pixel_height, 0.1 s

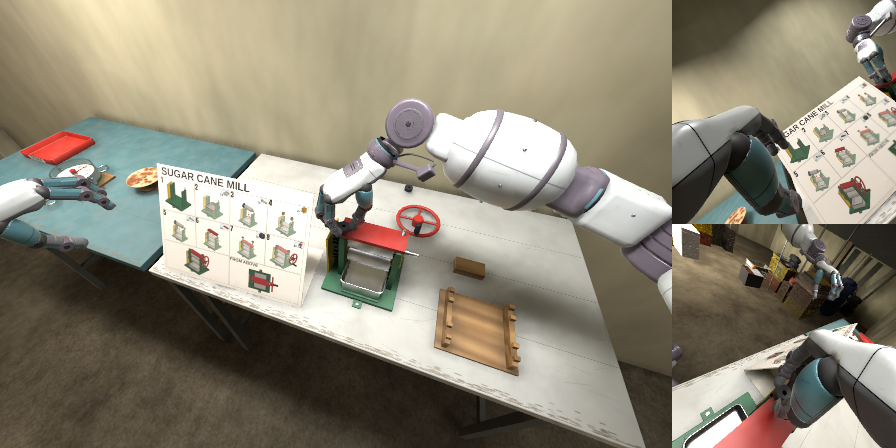R 17 449 404, -3 100 -4, -99 -3 -16, 18, tips 21 36 153, 34 73 155, 9 75 154. L -500 396 365, 29 85 45, -45 53 -72, 71, tips 21 -12 153, 34 -104 155, 9 -104 154. Base. Head 0 48. Camera 659, 0 74 67, 100 0 0

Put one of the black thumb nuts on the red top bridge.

R342224208500526500485t503528490i496484494m499489495 L088221263500500500501t500501500i500500500m500500500 B500500500
